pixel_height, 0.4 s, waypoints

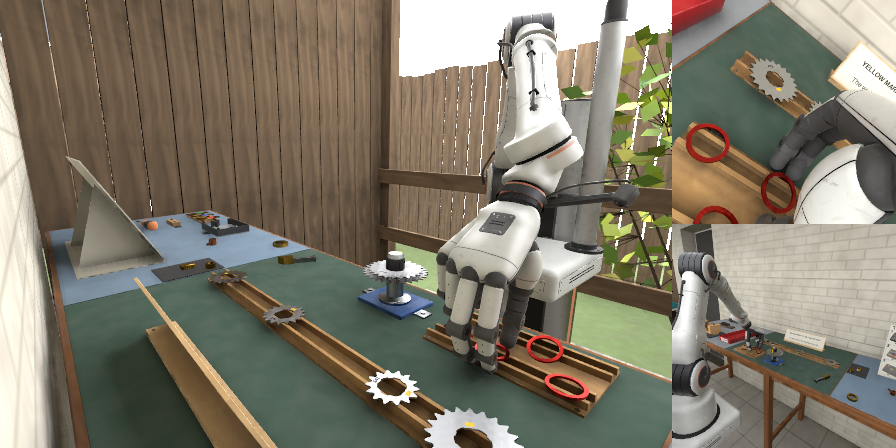R 212 277 459, 0 100 0, -78 0 -62, 50, tips 21 31 177, 34 102 178, 9 102 178, -14 58 93, -30 56 84. Base. Camera 302, 0 22 98, 100 2 0

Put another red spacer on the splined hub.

R494344024500500500491t500504500i500495500m500495500r500500499l500500500 B500500500
